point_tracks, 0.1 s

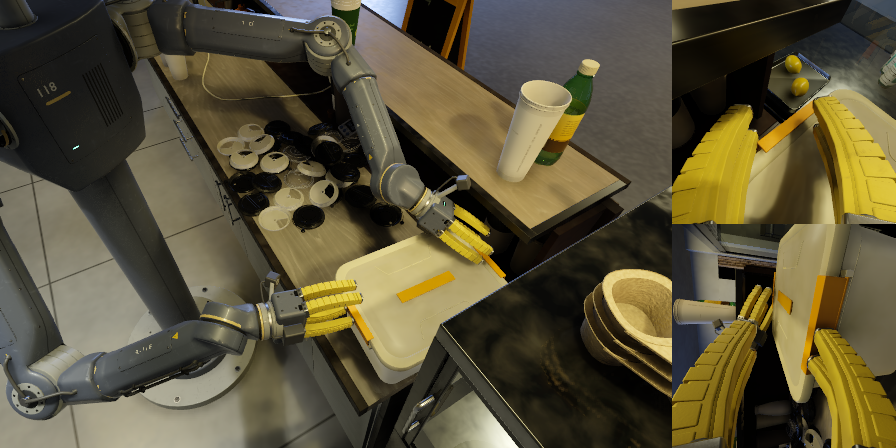R 30 151 782, 93 -11 36, -18 70 69, 55. L 321 47 897, 82 56 8, -24 48 -84, 57. Camera 905, 1 -65 -76
0: (289.7, 314.8, 0.739)
1: (355.0, 291.1, 0.756)
2: (346.9, 313.6, 0.808)
10: (438.1, 213.5, 0.888)
11: (483.4, 254.2, 0.865)
12: (481.4, 235.6, 0.930)

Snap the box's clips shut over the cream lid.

0: (296.8, 311.2, 0.745)
1: (361.4, 287.7, 0.761)
2: (353.7, 309.4, 0.812)
10: (435.5, 215.4, 0.884)
11: (480.6, 256.4, 0.862)
12: (478.6, 238.4, 0.926)
